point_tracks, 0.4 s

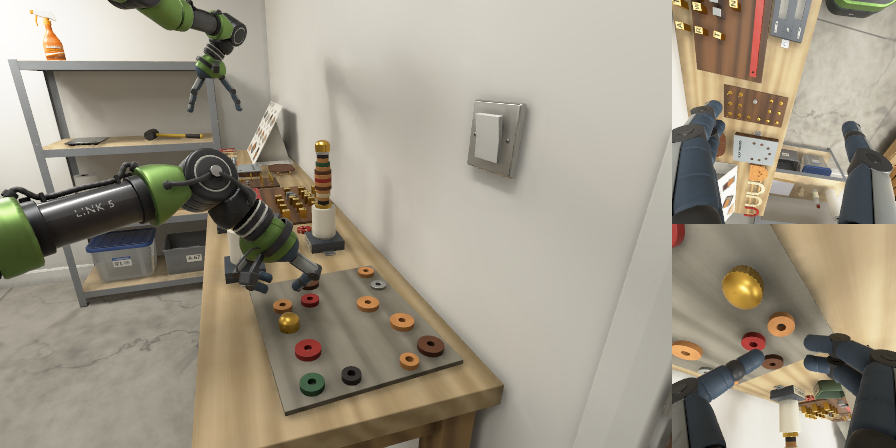R -93 110 648, 8 73 68, -98 -7 18, 38, tips 0 -28 129, 12 27 131, -12 27 130. L -387 -375 1204, 0 93 36, -92 15 -37, 126, tips 0 75 145, 12 -74 147, -12 -74 147. Base. Camera 383, 0 -93 -36
0: (267.1, 237.9, 0.567)
1: (297.2, 288.4, 0.643)
2: (264.9, 285.2, 0.653)
3: (0.000, -0.028, 0.129)
4: (0.012, 0.027, 0.131)
5: (-0.012, 0.027, 0.130)
10: (209.6, 65.4, 1.161)
11: (190.0, 106.7, 1.177)
12: (237.4, 105.3, 1.232)
13: (0.000, 0.075, 0.145)
14: (0.012, -0.074, 0.147)
15: (-0.012, -0.074, 0.147)
base: (0.000, 0.000, 0.000)

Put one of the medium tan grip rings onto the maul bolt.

0: (267.8, 243.2, 0.570)
1: (297.8, 292.7, 0.647)
2: (265.7, 289.5, 0.657)
3: (0.000, -0.028, 0.130)
4: (0.012, 0.028, 0.131)
5: (-0.012, 0.026, 0.130)
10: (209.6, 65.3, 1.161)
11: (190.0, 106.7, 1.177)
12: (237.3, 105.3, 1.232)
